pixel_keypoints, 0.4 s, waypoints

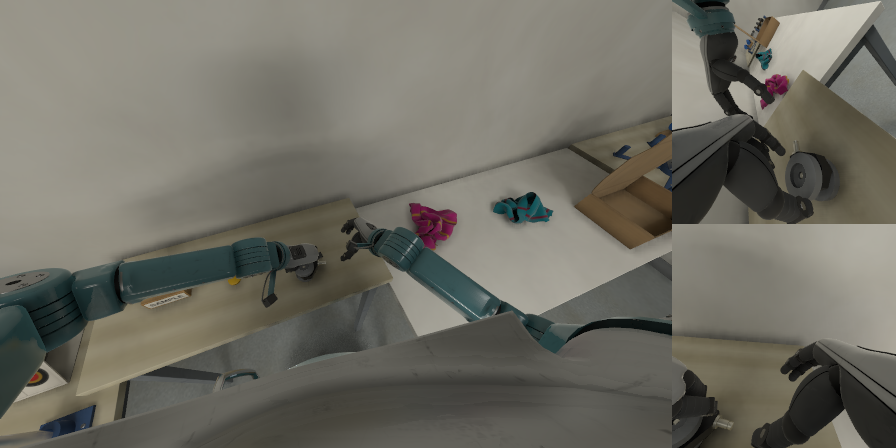R 26 55 641, -50 48 72, 8 -80 59, 76, tips 15 1 124, 22 92 125, 4 92 125. L -92 113 639, -14 37 92, -89 36 -28, 43, tips 15 -7 124, 15 -86 125, 6 -44 74. Base. Camera 651, 0 -59 -80

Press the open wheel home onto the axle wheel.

R534497500507551496509504504t500501500i500500500m500500500 L464531508458562499476550495t500500500i499499500m500500500 B500500500
